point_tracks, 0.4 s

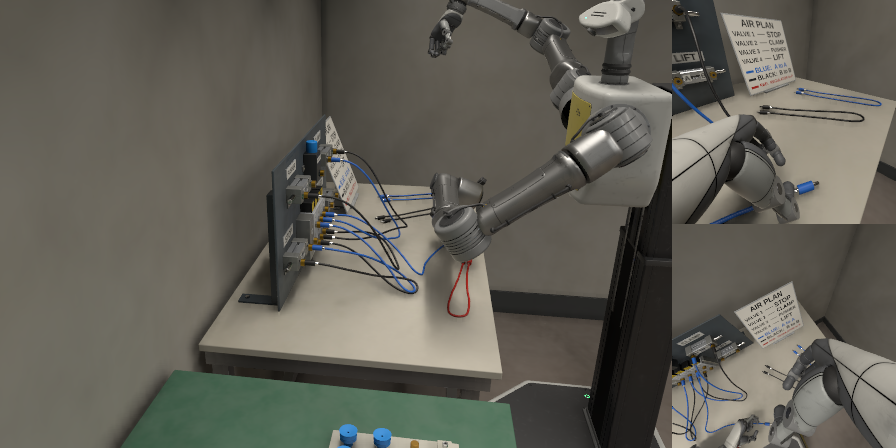R 342 -561 1930, -8 90 -43, -46 35 82, 11, tips 17 31 122, 18 71 123, 7 47 80, -11 43 71. L 369 3 1874, 36 61 70, 77 23 -60, 13, tips 16 -31 122, 18 -71 123, 7 -47 80, -11 -43 71. Base. Camera 759, 0 -93 -37
0: (439.5, 23.7, 1.981)
1: (442.4, 48.6, 1.917)
2: (436.6, 54.2, 1.943)
3: (0.017, 0.031, 0.122)
4: (0.018, 0.071, 0.123)
5: (0.007, 0.047, 0.080)
6: (-0.011, 0.043, 0.071)
10: (442.3, 199.8, 1.790)
11: (455.7, 225.3, 1.864)
12: (446.6, 222.9, 1.884)
13: (0.016, -0.031, 0.122)
14: (0.018, -0.071, 0.123)
15: (0.007, -0.047, 0.080)
16: (-0.011, -0.043, 0.071)
base: (0.000, 0.000, 0.000)

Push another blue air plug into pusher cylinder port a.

0: (438.8, 48.5, 2.032)
1: (444.6, 73.1, 1.967)
2: (438.5, 78.6, 1.991)
3: (0.016, 0.031, 0.122)
5: (0.006, 0.047, 0.079)
10: (442.3, 200.8, 1.791)
11: (455.6, 226.2, 1.866)
12: (446.6, 223.8, 1.885)
13: (0.017, -0.030, 0.122)
